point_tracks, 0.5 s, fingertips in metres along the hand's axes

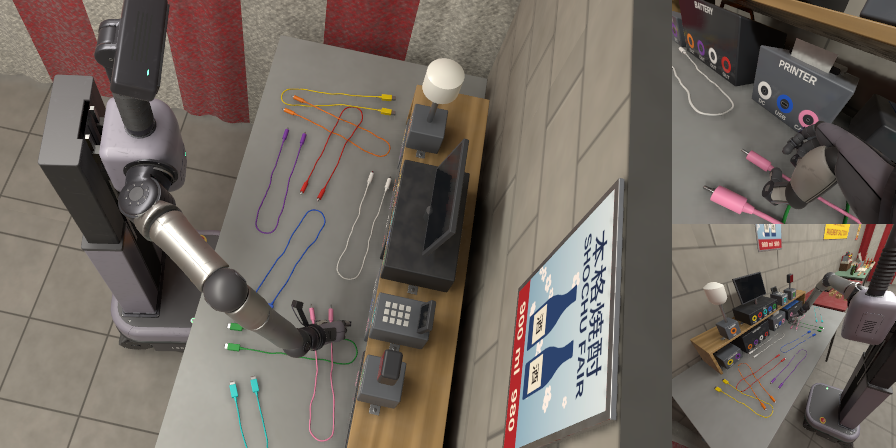R -10 258 1859, -7 -8 99, 100 1 7, 13, tips 14 21 90, 14 57 91, 5 36 62, -8 34 55. Base. Camera 1816, 7 -42 -91
0: (334.3, 331.3, 1.739)
1: (324.8, 320.9, 1.858)
2: (337.3, 320.8, 1.860)
3 thumb: (0.014, 0.021, 0.090)
4 index: (0.014, 0.057, 0.091)
5 middle: (0.005, 0.036, 0.062)
6 ring: (-0.008, 0.034, 0.055)
base: (0.000, 0.000, 0.000)

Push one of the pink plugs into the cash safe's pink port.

0: (332.6, 327.5, 1.771)
1: (323.6, 317.6, 1.889)
2: (336.6, 317.8, 1.891)
3 thumb: (0.014, 0.020, 0.091)
4 index: (0.014, 0.059, 0.092)
5 middle: (0.005, 0.036, 0.063)
6 ring: (-0.009, 0.033, 0.056)
